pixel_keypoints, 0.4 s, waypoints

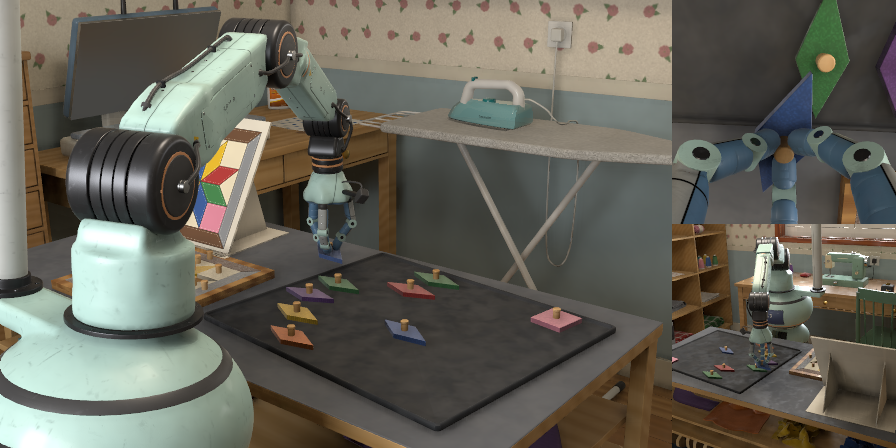R -13 39 1752, 2 95 31, -96 10 -25, 8, tips 0 -12 146, 10 6 146, -10 6 146. Base. Camera 1413, -2 -95 -30

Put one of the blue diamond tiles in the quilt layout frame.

R434434509441521507431522511t500505498i492496496m507496497 B500500500
